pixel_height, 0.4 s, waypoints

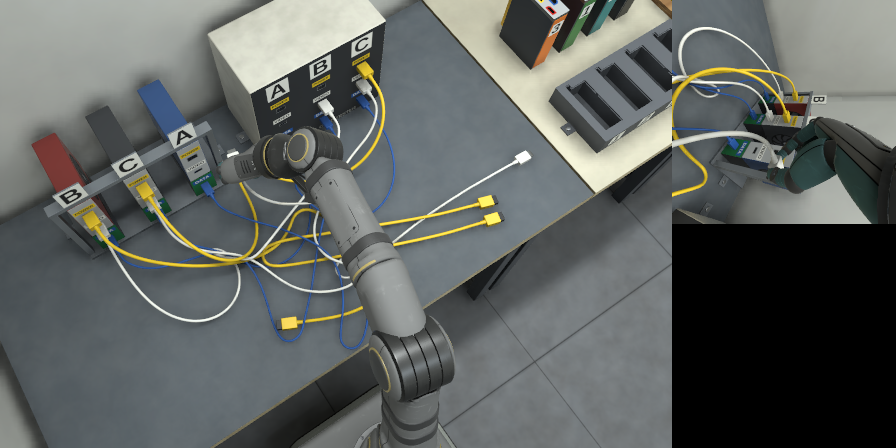R -168 934 493, -21 79 57, -94 -2 -33, 6, tips 12 26 104, 13 52 105, 5 38 53. Base. Camera 1127, 0 92 38, 100 0 0

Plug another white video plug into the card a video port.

R212187124499478500494t504527488i505474488m500500500 B500500500
